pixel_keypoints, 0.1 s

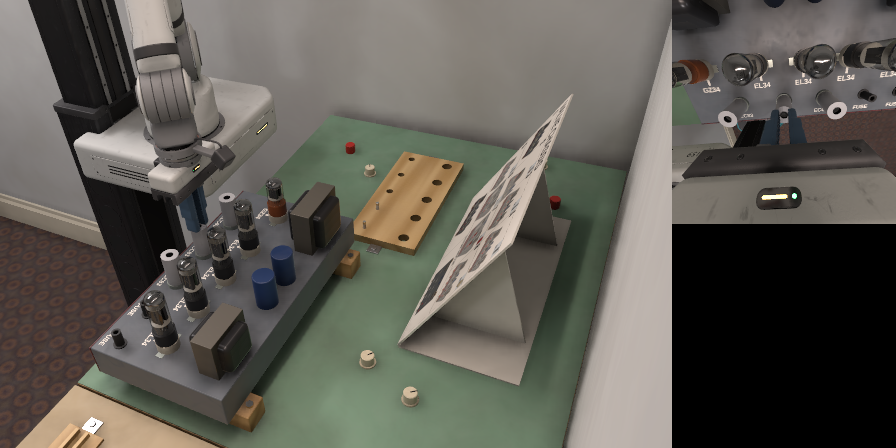R -225 -6 1041, 6 78 62, -43 58 -69, 12. Base. Camera 795, -6 -78 -62

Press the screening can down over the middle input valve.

R348414511369497510357514510 B500500500
